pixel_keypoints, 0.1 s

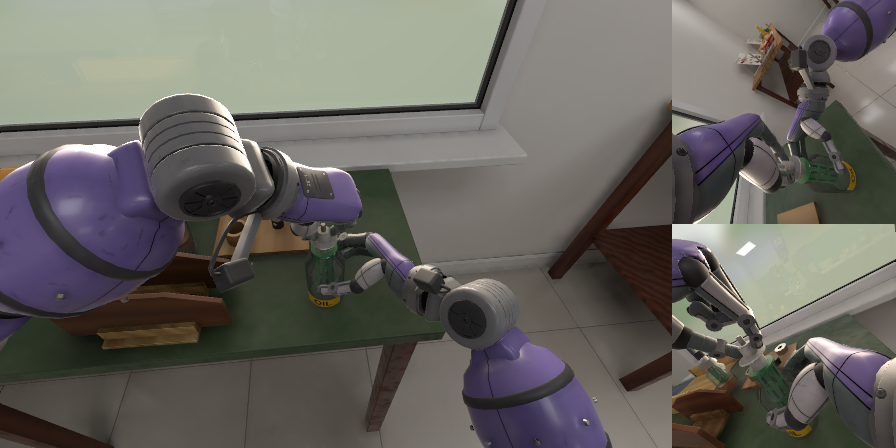R -13 70 499, -89 28 35, 4 -73 68, 53, tips 15 12 124, 20 80 125, 5 81 126, -12 78 121. L -17 11 432, -11 35 93, -95 24 -20, 4, tips 15 -34 124, 16 -61 125, 7 -45 63, -11 -43 56. Base. Camera 482, 0 -69 -73

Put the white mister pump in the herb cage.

R565537504489591514492545494t501542488i499477495m500487498r500495500 L495469535480525528494519525t501485495i503514495m500500500r500500500 B500500500
